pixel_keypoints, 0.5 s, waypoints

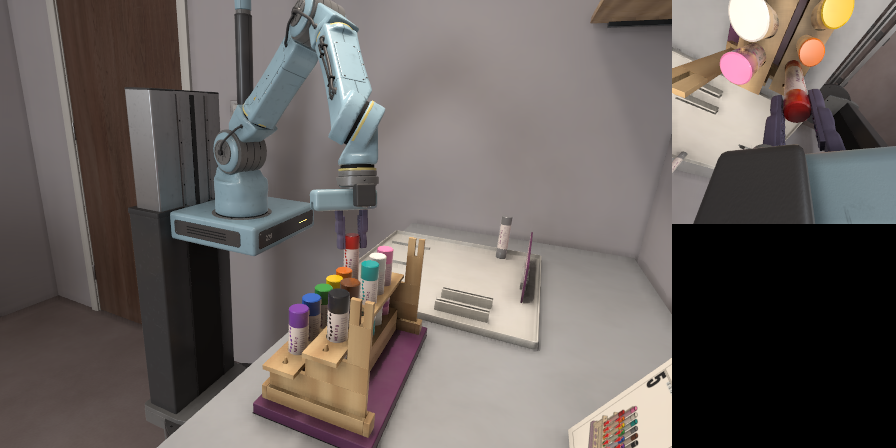R 38 28 669, 2 100 10, -97 5 -25, 25. Base. Camera 382, 4 -96 -28

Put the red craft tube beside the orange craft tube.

R522454497528560502517561511 B500499500
